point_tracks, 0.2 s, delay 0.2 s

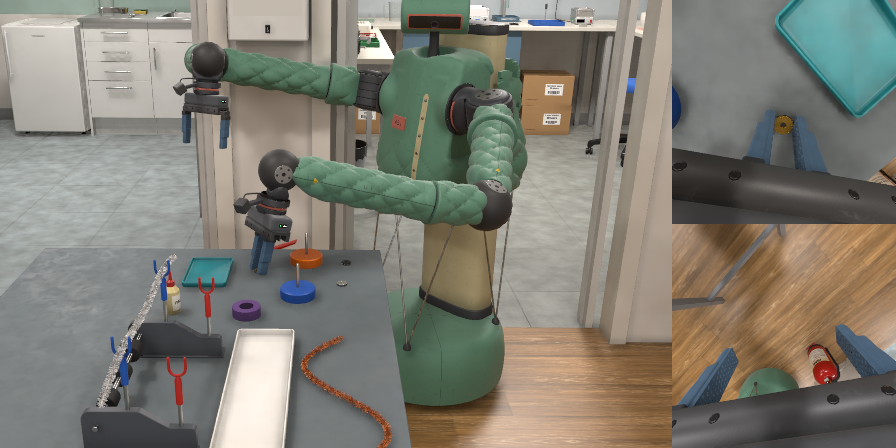R -340 -214 1948, -8 98 21, -87 -17 47, 110. L -162 89 1582, -23 95 20, -56 -30 78, 21. Camera 654, 1 -94 -35
0: (205.7, 93.4, 1.923)
1: (223.7, 143.2, 1.917)
2: (184.3, 137.3, 1.978)
10: (269.8, 210.7, 1.558)
11: (253.4, 262.0, 1.598)
12: (262.7, 268.6, 1.566)

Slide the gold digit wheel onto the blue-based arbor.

0: (205.6, 93.3, 1.923)
1: (223.6, 143.1, 1.917)
2: (184.3, 137.2, 1.979)
10: (269.3, 193.9, 1.545)
11: (255.0, 247.5, 1.577)
12: (259.7, 250.7, 1.561)
